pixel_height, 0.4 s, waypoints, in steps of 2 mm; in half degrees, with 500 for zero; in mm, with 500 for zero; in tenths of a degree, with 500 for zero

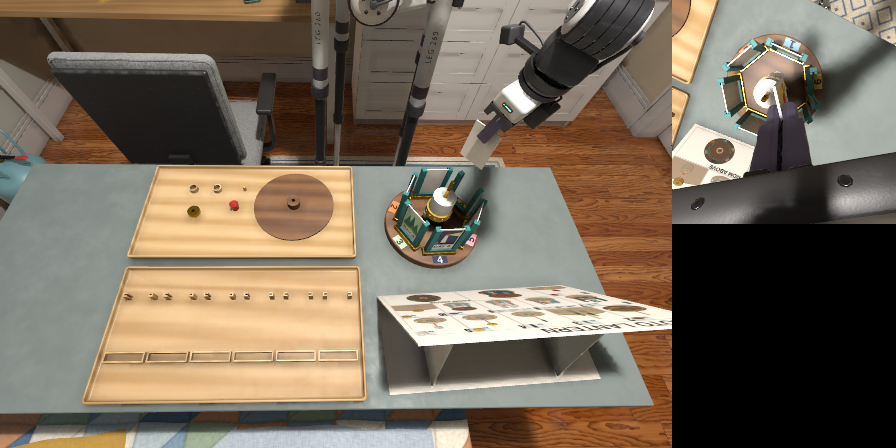R 277 416 435, -15 97 19, 78 -1 63, 1. Base. Camera 1509, 2 86 51, 100 -2 0

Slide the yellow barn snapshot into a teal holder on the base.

R493146522501512500499 B500500500
